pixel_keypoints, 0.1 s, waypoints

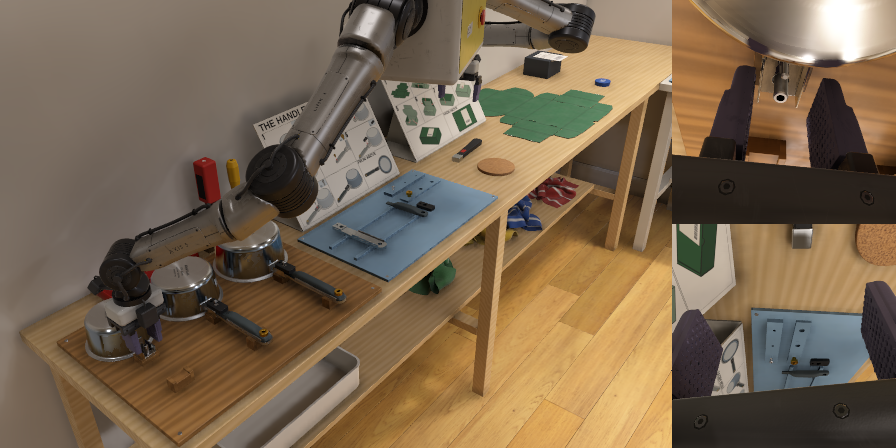R 371 -390 1963, -2 92 40, 91 18 -38, 94. L -372 222 1255, 5 86 51, 66 -41 63, 37. Base. Camera 865, -4 -86 -51

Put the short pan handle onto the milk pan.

R624246500603304500639310500 L313562505338627507312651504 B500500500
